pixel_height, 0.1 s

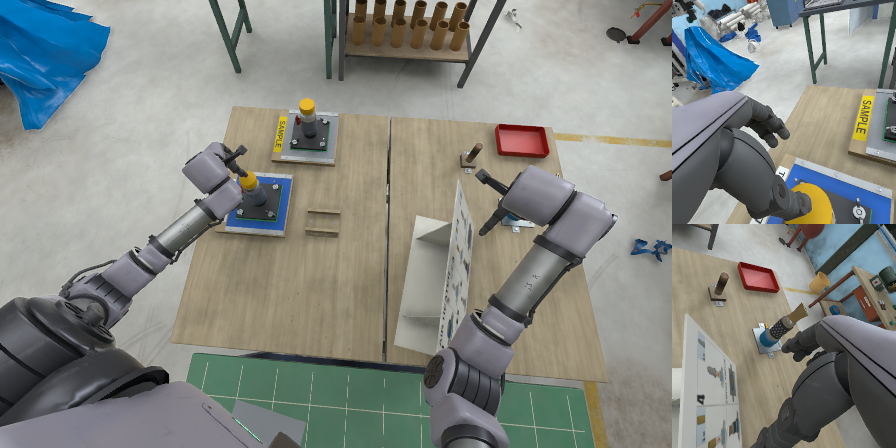R 367 605 252, -4 99 -12, 80 11 59, 96, tips 15 -12 123, 26 105 124, 5 106 125, -16 106 122, -40 102 103. L -283 719 459, 25 95 21, 65 0 -76, 64, tips 16 -10 125, 24 -89 125, 5 -89 125, -11 -40 66, -27 -38 60. Base. Camera 923, 0 93 36, 100 0 0

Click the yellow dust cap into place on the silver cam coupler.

R500217317t500500500i500500500r500500500 L238167204508500491504t499504500i500500500m500500500r500500500l500500500 B500500500
